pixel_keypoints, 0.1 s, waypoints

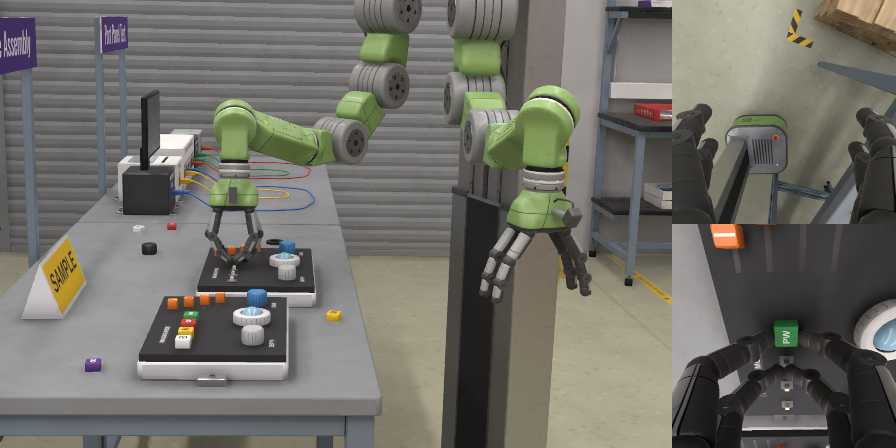R -196 62 1918, -2 100 6, 100 1 5, 20, tips 19 -15 145, 18 21 146, -18 7 145, -18 -7 146. L 297 95 1493, -3 98 21, -94 5 -34, 126, tips 18 74 147, 18 -74 147, -18 -74 147, -18 74 147. Base. Camera 518, 2 -98 -20

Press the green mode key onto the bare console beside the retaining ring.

R398446500382540500413540500t500489501i500510500m500516500r500485500 L703476500654598500739590499 B500500500
